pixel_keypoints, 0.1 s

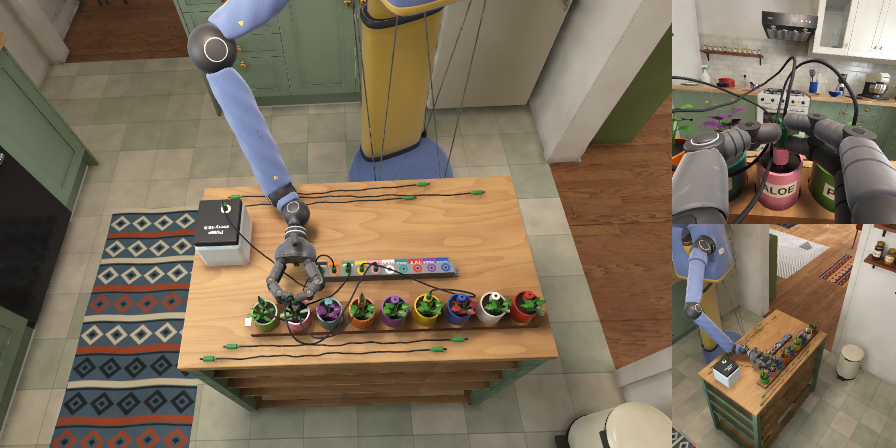R -106 194 1122, 2 85 -53, -100 3 1, 3, tips 0 -15 159, 15 9 161, -15 12 161. Base. Camera 2071, -4 -50 -87

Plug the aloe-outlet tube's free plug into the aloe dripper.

R458551502461615503455614503t500524483i500481487m500479487 B500500500
